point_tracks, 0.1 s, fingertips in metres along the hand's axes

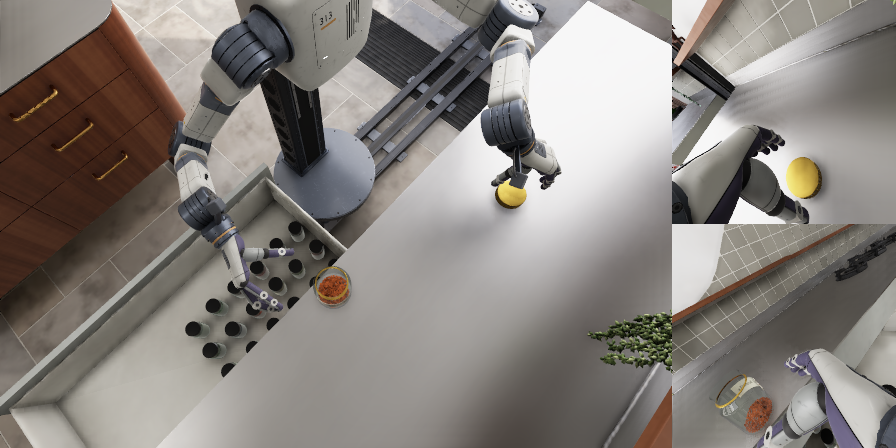R -111 115 790, 91 27 30, -17 93 -33, 96, tips 15 -12 123, 21 106 124, 4 106 125, -13 107 122, -28 104 102. L 413 -93 842, 3 36 93, -100 -2 4, 91, tips 15 6 124, 21 -100 126, 4 -100 125, -12 -101 122, -28 -100 105. Camera 1750, -4 -34 -94
0: (224.4, 263.9, 0.754)
1: (287.6, 251.3, 0.809)
2: (275.7, 305.4, 0.770)
3 thumb: (0.015, -0.012, 0.123)
4 index: (0.021, 0.106, 0.124)
5 middle: (0.004, 0.106, 0.125)
6 ring: (-0.013, 0.107, 0.122)
7 little: (-0.028, 0.104, 0.102)
10: (546.0, 152.8, 0.730)
11: (494.5, 181.2, 0.844)
12: (545.3, 182.0, 0.840)
13 thumb: (0.015, 0.006, 0.124)
14 index: (0.021, -0.100, 0.126)
15 middle: (0.004, -0.100, 0.125)
16 ring: (-0.012, -0.101, 0.122)
17 little: (-0.028, -0.100, 0.105)

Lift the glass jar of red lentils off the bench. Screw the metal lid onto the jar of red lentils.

0: (224.9, 263.8, 0.754)
1: (288.1, 251.3, 0.809)
2: (276.1, 305.4, 0.771)
10: (544.8, 155.4, 0.734)
11: (493.8, 182.7, 0.849)
12: (544.4, 183.0, 0.844)
14 index: (0.021, -0.100, 0.125)
16 ring: (-0.012, -0.100, 0.122)
17 little: (-0.028, -0.100, 0.104)
